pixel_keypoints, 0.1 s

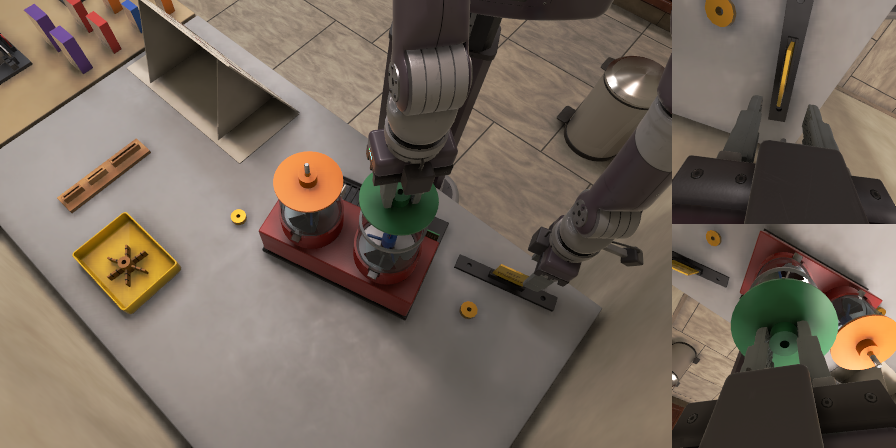R 88 -42 631, 1 43 90, -99 16 -7, 29. L 356 83 810, -1 43 90, 45 -80 39, 44. Base. Camera 1667, 0 -43 -90

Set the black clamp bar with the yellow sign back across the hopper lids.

R577378505577451503550458505 L731529500 B500500500
